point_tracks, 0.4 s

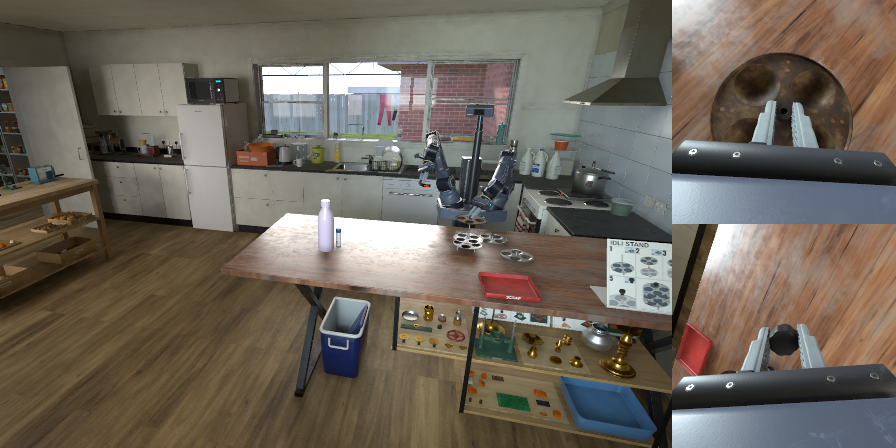R 529 -258 2264, -34 92 -19, -32 8 94, 30. L 788 -46 2138, -63 78 2, -37 -32 87, 17. Base. Camera 894, 0 -94 -34
0: (426.6, 163.9, 2.287)
1: (423.1, 180.4, 2.241)
2: (418.7, 181.9, 2.288)
10: (483.5, 199.1, 2.136)
11: (468.3, 214.2, 2.154)
12: (472.7, 216.1, 2.122)
base: (0.000, 0.000, 0.000)

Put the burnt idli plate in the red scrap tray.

0: (426.6, 163.9, 2.287)
1: (421.8, 180.9, 2.255)
2: (420.0, 181.5, 2.274)
10: (483.7, 197.9, 2.133)
11: (469.4, 213.5, 2.144)
12: (471.8, 214.5, 2.126)
